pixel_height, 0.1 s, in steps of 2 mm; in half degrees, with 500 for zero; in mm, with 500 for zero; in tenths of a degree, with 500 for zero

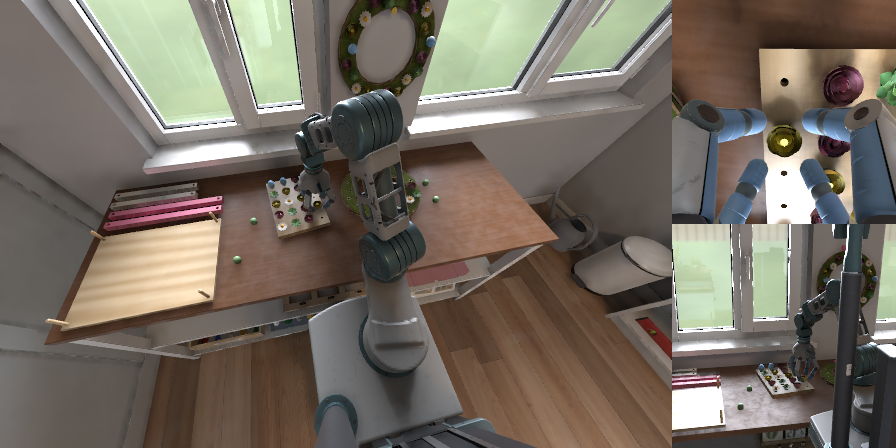R -71 655 556, 1 100 0, -90 1 43, 52, tips 0 -35 158, 36 0 157, 0 36 158, -36 0 158. Base. Camera 1489, 0 82 57, 100 0 0

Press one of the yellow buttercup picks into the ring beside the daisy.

R317203411500500500490t500506500i495500500m500495500r505500500 B500500500
